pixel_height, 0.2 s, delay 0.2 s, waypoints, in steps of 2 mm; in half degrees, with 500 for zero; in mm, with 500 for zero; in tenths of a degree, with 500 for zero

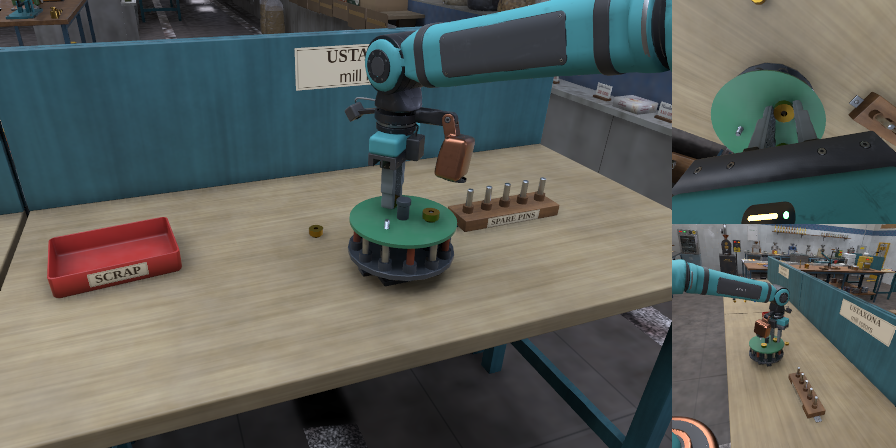R 97 382 796, 0 100 0, 45 0 89, 26. Base. Camera 1294, 0 48 88, 100 0 0

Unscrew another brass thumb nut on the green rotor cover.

R391196456500385500474 B500500500
